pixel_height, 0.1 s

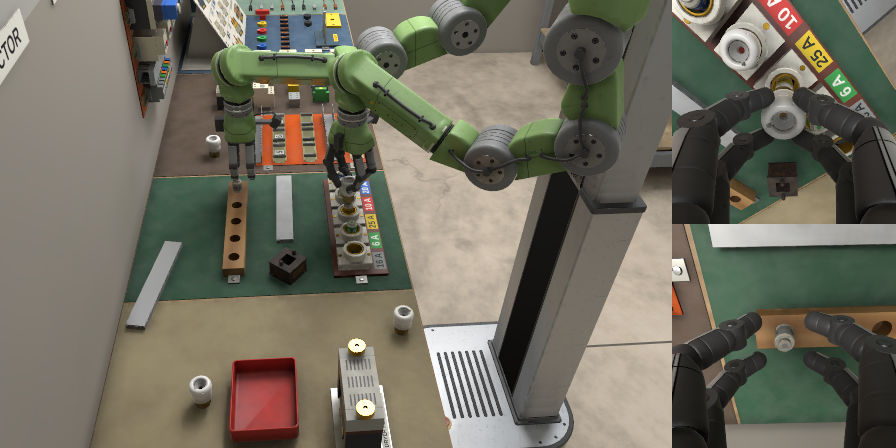R -194 843 1196, 0 100 0, 8 0 -100, 32, tips 19 -24 146, 18 24 146, -18 24 146, -18 -24 146. L 45 804 1102, 0 100 0, 77 0 -64, 13, tips 19 14 147, 18 -15 146, -18 -15 147, -18 15 146. Base. Camera 927, 1 64 77, 100 -2 0

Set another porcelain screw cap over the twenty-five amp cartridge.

R243168084500500500501t500500501i500500500m500500500r500500500 L349181121500500500487t499489496i501517493m501517493r501485493 B500500500
